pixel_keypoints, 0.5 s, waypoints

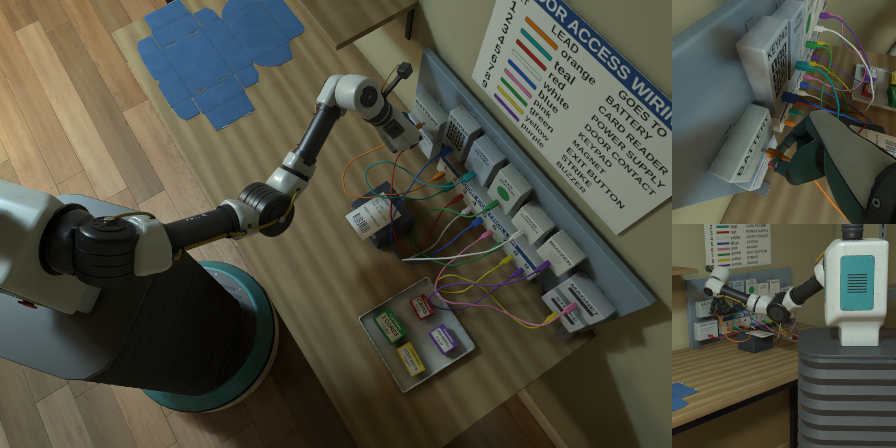R 187 -226 1208, 36 -17 92, 57 82 -7, 2, tips 17 34 124, 16 57 125, 6 45 63, -10 43 55, -22 42 51. Base. Camera 1216, -5 -36 -93

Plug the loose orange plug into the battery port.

R566356500577351500580359501t502519493i504481492m500500500r500500500l501499501
